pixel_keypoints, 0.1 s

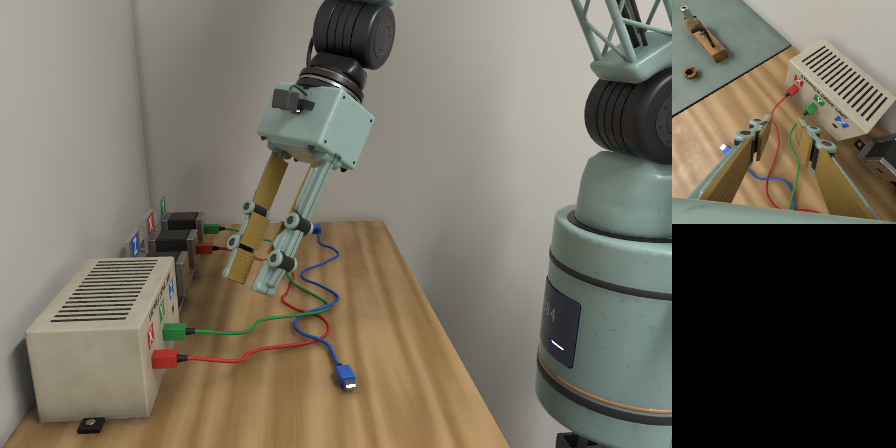R -103 57 755, -38 92 -11, -73 -22 65, 45. Base. Camera 413, 0 -95 -30

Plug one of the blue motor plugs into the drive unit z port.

R462435514453573510413558499 B500500500
